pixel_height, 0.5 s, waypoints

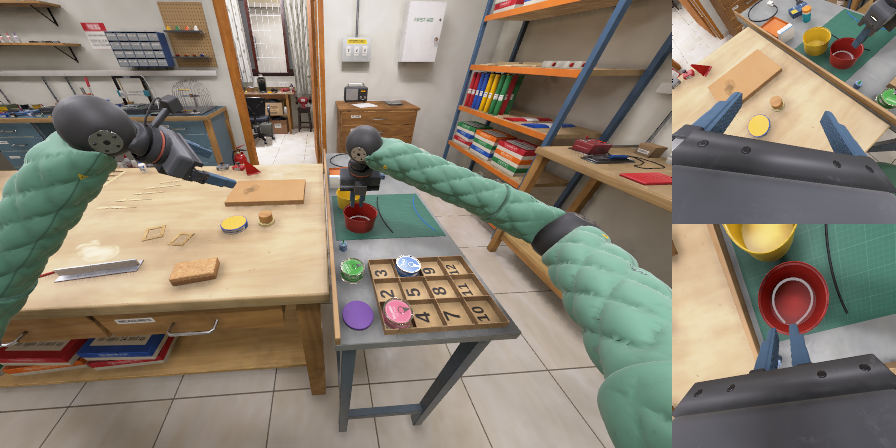R 66 369 613, -1 96 29, 100 0 2, 16. L -283 211 510, 39 60 70, 66 35 -67, 110. Camera 491, 0 60 80, 100 0 0

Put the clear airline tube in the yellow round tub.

R353208066472507502500 L216167278500500500500
